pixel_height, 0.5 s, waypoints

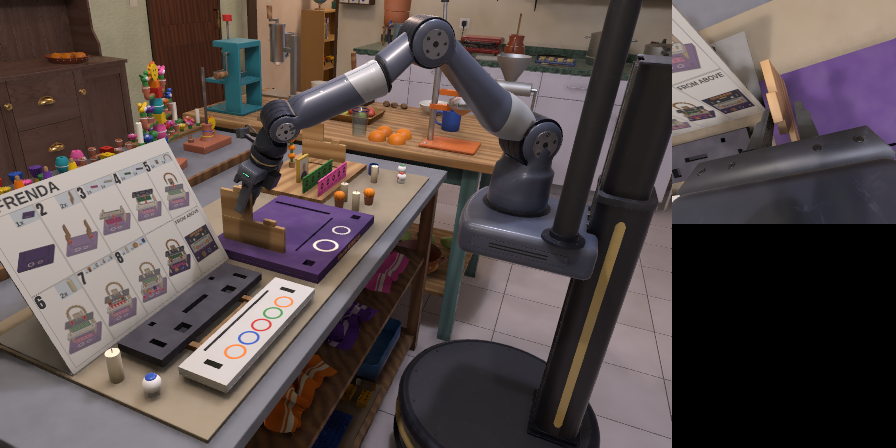R -188 464 1039, -38 91 17, 41 0 91, 32. Base. Camera 595, 2 44 90, 100 -4 0

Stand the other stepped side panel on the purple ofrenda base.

R246198146500500501500 B500500500
